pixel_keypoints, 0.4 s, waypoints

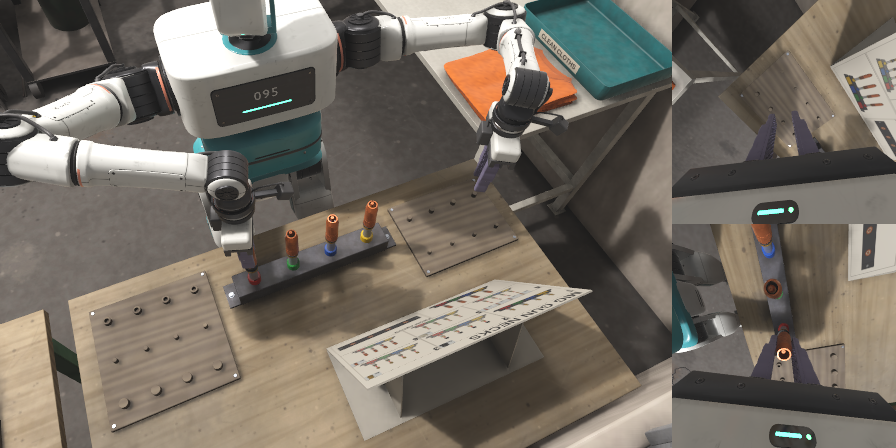R -173 61 944, -4 52 85, 9 85 -52, 26. L 313 -97 1034, -3 52 85, -13 85 -52, 29. Base. Camera 991, 3 -52 -85

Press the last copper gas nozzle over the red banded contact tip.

R404499507416541498409551514 L661377500 B500500500
